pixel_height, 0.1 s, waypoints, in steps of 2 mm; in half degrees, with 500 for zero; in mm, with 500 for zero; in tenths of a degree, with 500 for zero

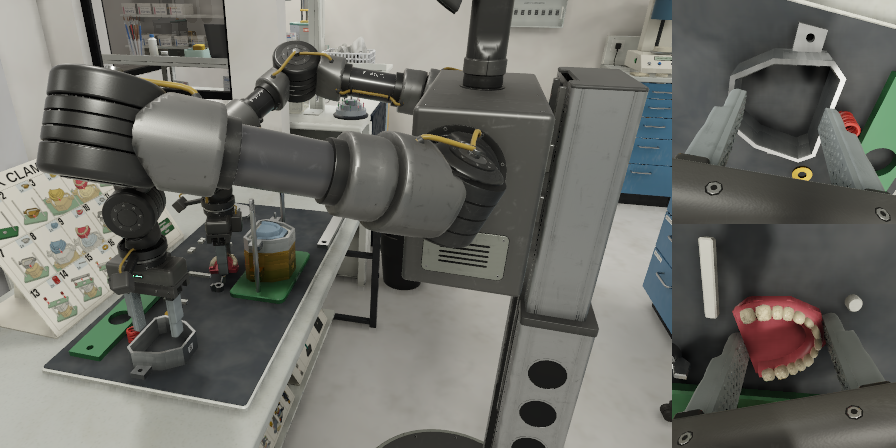R -243 540 943, 1 100 0, -11 0 99, 57. L -286 489 647, 0 100 0, -97 0 23, 57. Base. Camera 1386, 0 43 90, 100 0 0

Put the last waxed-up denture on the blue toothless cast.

R223254430500501500490 L157324449500501500500 B500500499
